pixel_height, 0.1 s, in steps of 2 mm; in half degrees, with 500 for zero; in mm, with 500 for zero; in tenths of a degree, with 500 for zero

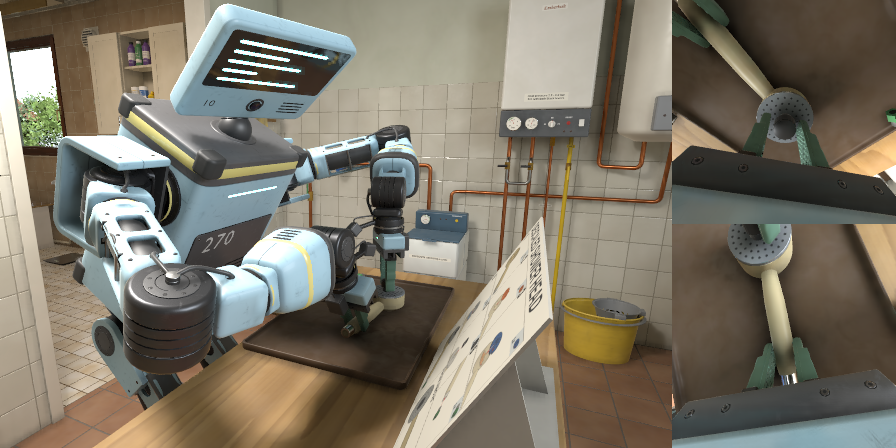R 41 371 779, 25 87 42, 85 0 -52, 24. L 117 332 902, 1 100 0, -12 0 99, 36. Base. Camera 1197, 0 21 98, 100 0 0

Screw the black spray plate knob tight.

R355321413500500500476 L386281432500446501500 B500500500
